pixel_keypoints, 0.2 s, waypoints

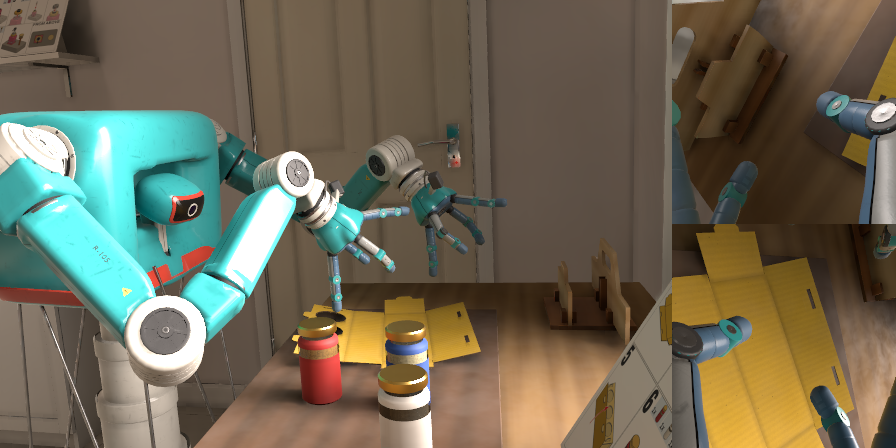R 64 62 1017, 66 60 45, 47 12 -87, 59, tips 0 -36 123, 96 0 108, 0 36 123, -96 0 109. L 234 33 1099, 63 73 -28, -56 18 -81, 60, tips 0 37 123, 94 0 111, 0 -36 123, -94 0 110. Base. Camera 364, -7 -98 -16

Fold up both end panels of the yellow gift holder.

R504483459540549462569564453t500500500i501500500m500500500r500500500 L578444508614524511631510517i503500497m500500501r497500497 B500500500
